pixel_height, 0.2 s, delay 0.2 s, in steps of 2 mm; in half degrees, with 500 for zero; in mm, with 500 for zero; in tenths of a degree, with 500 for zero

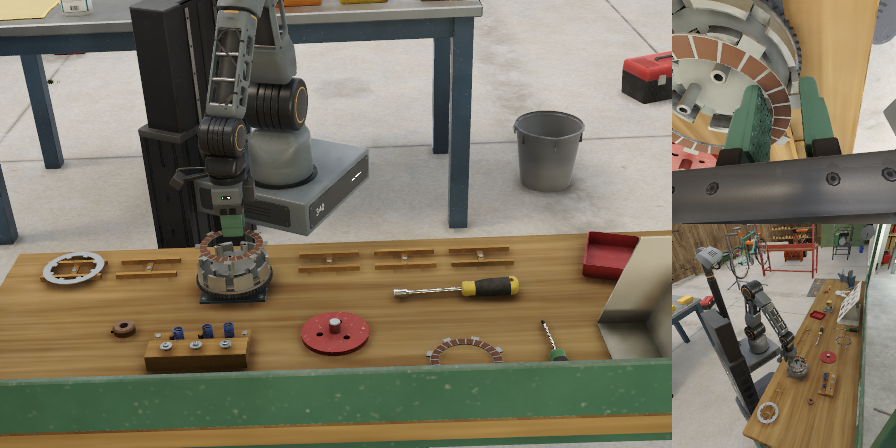R -234 840 1493, 1 100 0, 0 0 100, 25. Base. Camera 1740, -2 49 87, 100 4 0

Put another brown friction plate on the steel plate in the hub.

R233230444500500500475 B500500500
